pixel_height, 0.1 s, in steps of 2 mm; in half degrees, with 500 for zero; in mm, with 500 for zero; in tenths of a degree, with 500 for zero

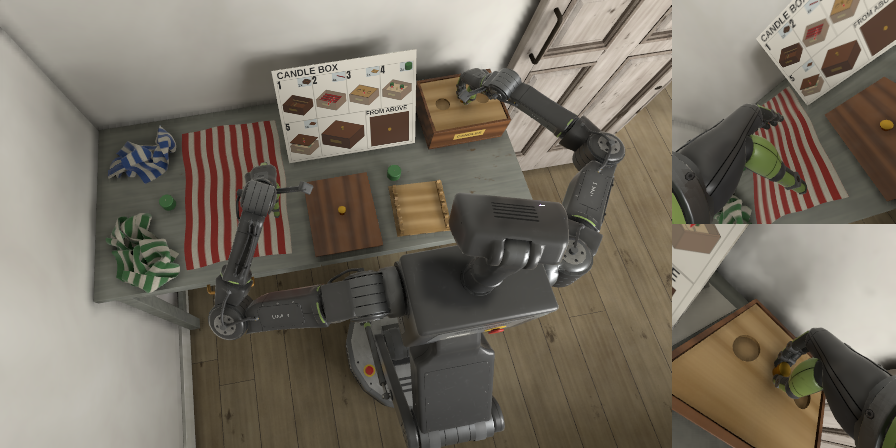R 387 1123 869, 1 100 7, -34 -6 94, 10, tips 15 32 124, 24 57 126, 6 57 125, -10 43 56, -22 42 51. L -179 1009 483, 0 100 0, 18 0 -98, 96, tips 15 12 123, 21 -106 124, 4 -106 125, -13 -107 122, -28 -104 102. Base. Camera 2052, -2 93 36, 100 2 0

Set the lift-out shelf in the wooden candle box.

R463097463500500500490t502517495i498490496m499492496r500500501l501500500 L273192521 B500500500
